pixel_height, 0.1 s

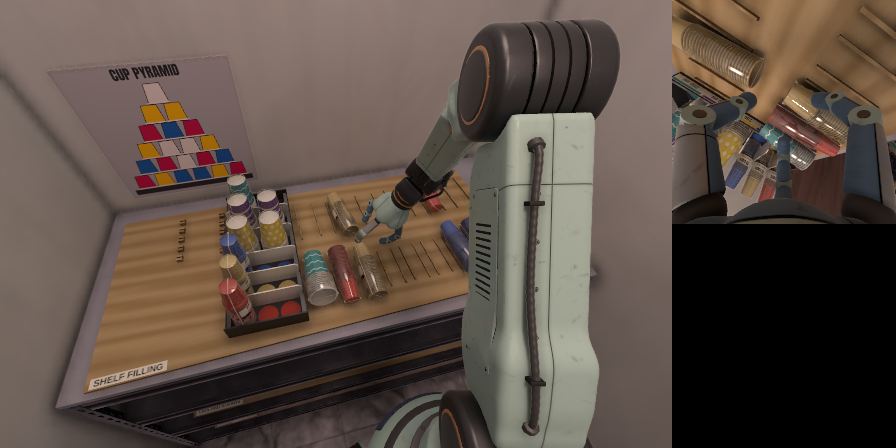R 92 632 521, -41 91 10, 18 19 -96, 70, tips 0 -43 146, 37 22 147, -38 21 147. Base. Camera 737, 0 75 66, 100 0 0

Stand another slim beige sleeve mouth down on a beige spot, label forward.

R368232100500500500490t500505500i496497500m505498500 B500500500
